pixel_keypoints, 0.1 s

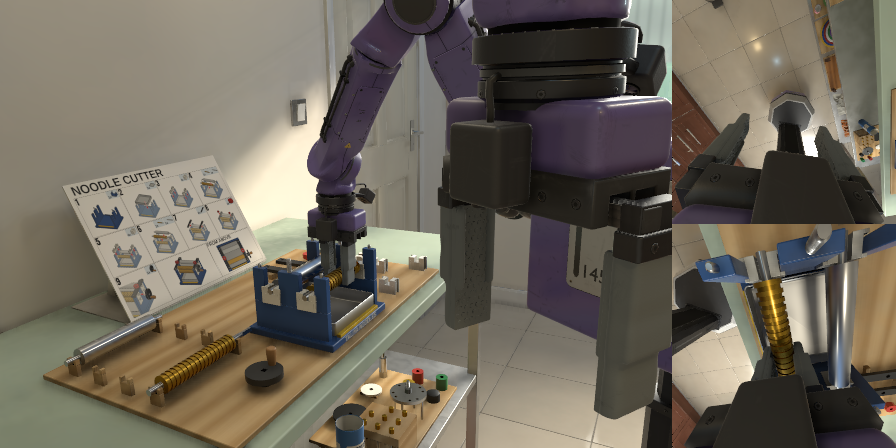R 5 93 1021, 4 97 26, -86 -10 50, 28. L 104 60 294, 4 96 26, -46 -21 86, 94. Base. Camera 456, -4 -96 -26

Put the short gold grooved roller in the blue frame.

R499479499516579497489572502 L710319499 B500500500
